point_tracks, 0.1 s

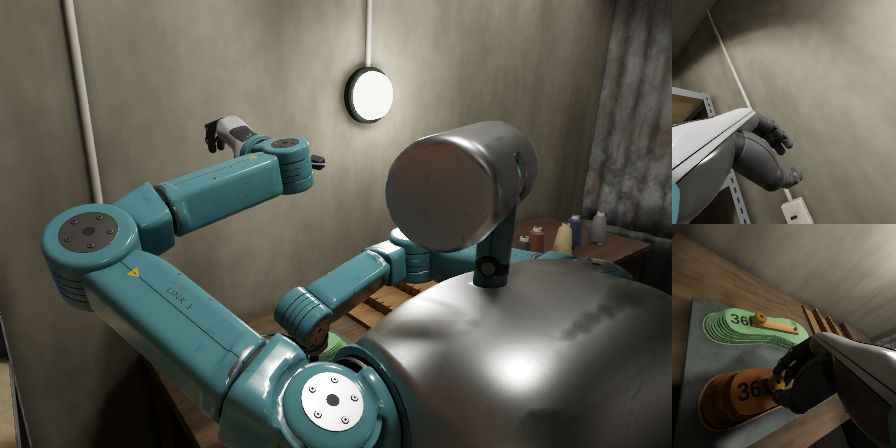R -54 293 865, 1 95 30, 8 -30 95, 13, tips 8 31 123, 25 62 125, 5 57 124. L -203 -120 849, -48 31 82, 49 87 -4, 31, tips 15 -24 125, 24 -70 125, 6 -70 125. Base. Camera 614, 0 -95 -30
0: (303.9, 324.1, 0.829)
1: (304.6, 387.8, 0.849)
2: (307.1, 376.6, 0.880)
3: (0.008, 0.031, 0.123)
4: (0.025, 0.062, 0.125)
5: (0.005, 0.057, 0.124)
10: (244.4, 124.4, 0.751)
11: (229.9, 168.7, 0.848)
12: (216.1, 144.2, 0.850)
13: (0.015, -0.024, 0.125)
14: (0.024, -0.070, 0.125)
15: (0.006, -0.070, 0.125)
base: (0.000, 0.000, 0.000)

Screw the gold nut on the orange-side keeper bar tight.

0: (301.6, 324.4, 0.826)
1: (301.1, 388.6, 0.846)
2: (304.3, 376.8, 0.879)
3: (0.010, 0.029, 0.123)
4: (0.025, 0.063, 0.124)
5: (0.005, 0.057, 0.123)
10: (243.6, 124.7, 0.750)
11: (229.3, 169.1, 0.848)
12: (215.4, 144.4, 0.850)
13: (0.015, -0.023, 0.125)
15: (0.006, -0.071, 0.125)
